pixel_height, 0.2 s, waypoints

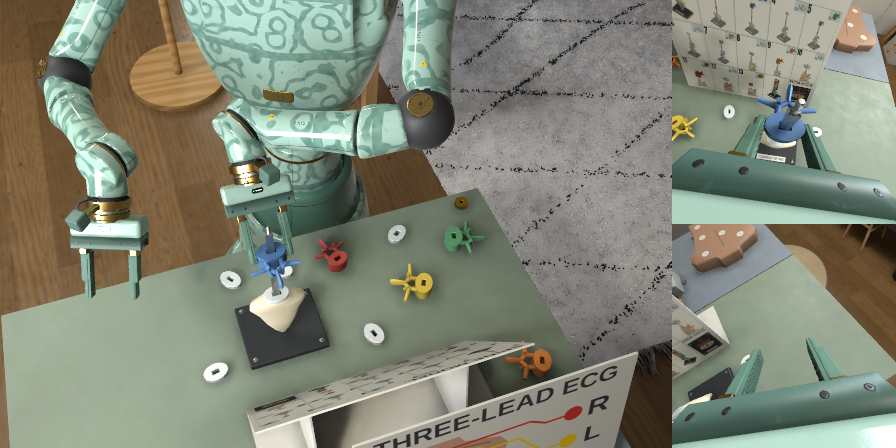R -360 1002 627, -3 77 -64, -100 0 4, 61. L -107 983 688, 21 72 -66, -96 1 -29, 50. Base. Camera 1218, 0 80 60, 100 0 0

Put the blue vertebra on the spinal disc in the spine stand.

R112289217 L272264195500501500490 B500500500
